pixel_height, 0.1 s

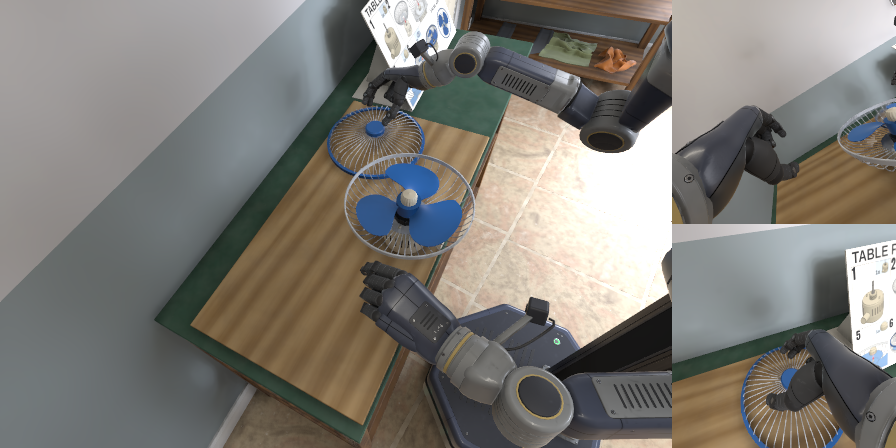R 38 615 724, -58 76 -29, -44 1 90, 68, tips 15 5 124, 24 88 125, 6 89 125, -10 41 66, -21 39 60. L 13 524 233, -48 69 55, 54 72 -43, 29, tips 15 -16 124, 15 -77 125, 6 -44 74, -10 -40 66, -21 -39 59. Base. Camera 757, -8 83 55, 100 10 0

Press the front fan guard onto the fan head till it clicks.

R375111121498507507501t500500500i500500500m500500500r500500500l500500500 L374288234502493506501t500500500i500500500m500500500r500500499l500500500
